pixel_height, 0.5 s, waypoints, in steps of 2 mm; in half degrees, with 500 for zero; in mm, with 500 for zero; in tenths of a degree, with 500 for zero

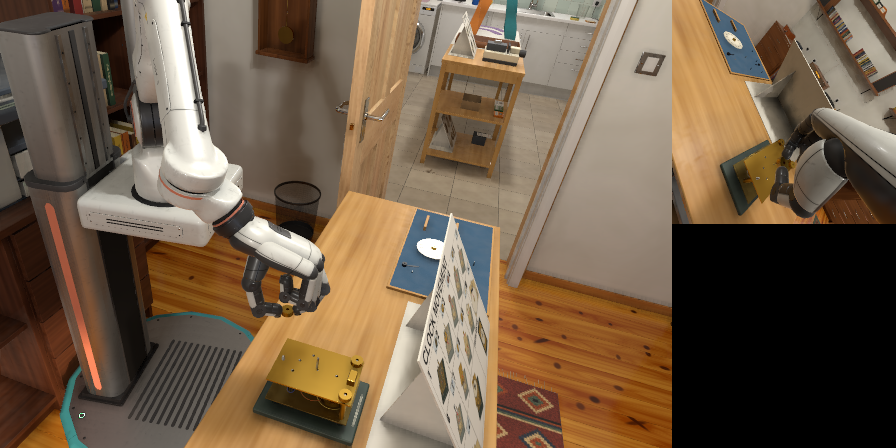R -21 561 569, 9 97 -24, 98 -4 20, 6, tips 24 46 154, 26 83 157, 9 63 93, -14 60 83, -31 58 75. Base. Camera 1537, 6 54 84, 99 -10 0

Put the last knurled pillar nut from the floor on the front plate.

R282351455499506500494t501505499i501495498m500501497r499501497l500501497 B500500500
